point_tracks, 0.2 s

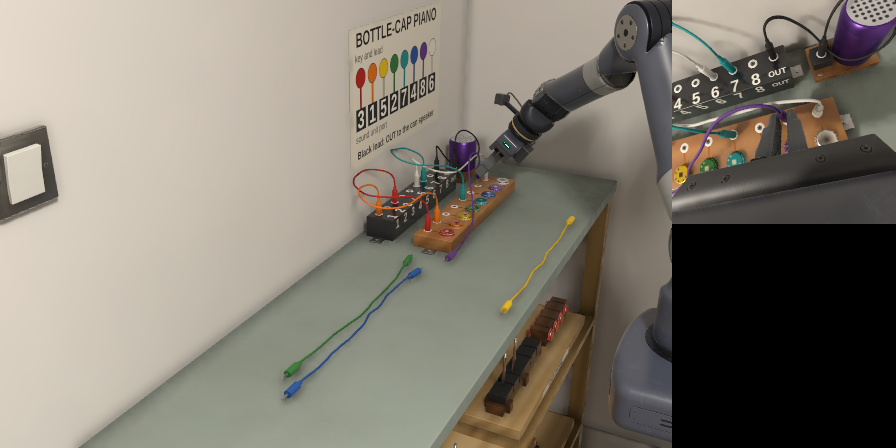R 326 -121 1727, -53 59 61, 51 -36 78, 11. Base. Camera 1467, -2 -92 -40
0: (518.6, 132.7, 1.653)
1: (479.6, 170.4, 1.715)
2: (484.6, 166.2, 1.739)
base: (0.000, 0.000, 0.000)

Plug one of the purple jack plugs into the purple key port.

0: (518.2, 136.2, 1.657)
1: (480.1, 172.9, 1.722)
2: (483.4, 170.0, 1.738)
